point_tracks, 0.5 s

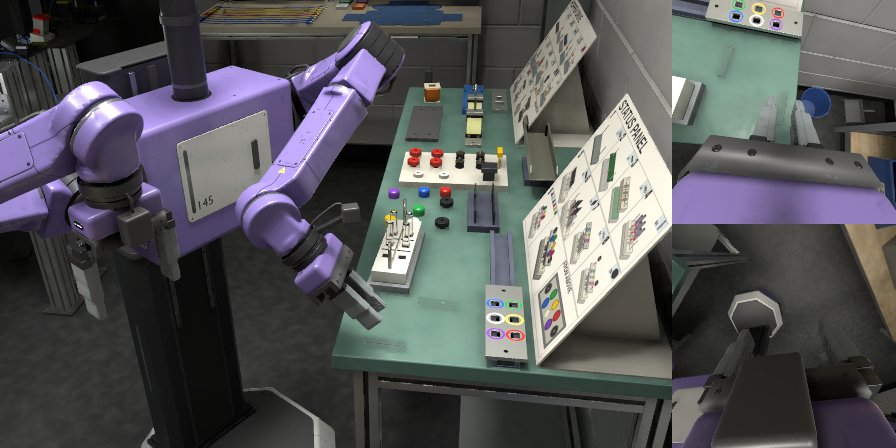R -246 77 845, 4 87 49, -67 39 -63, 94. L 53 128 1011, 71 67 21, -21 49 -85, 23. Camera 672, -4 -87 -49
0: (113.7, 198.4, 0.787)
1: (171.7, 265.8, 0.881)
2: (91.6, 307.5, 0.810)
10: (312.2, 256.4, 0.986)
11: (368.5, 320.0, 0.993)
12: (373.5, 302.2, 1.029)

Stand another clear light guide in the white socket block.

0: (113.3, 198.4, 0.787)
1: (171.4, 265.8, 0.881)
2: (91.3, 307.5, 0.810)
10: (311.3, 262.5, 0.991)
11: (368.3, 325.2, 0.996)
12: (373.5, 307.4, 1.033)
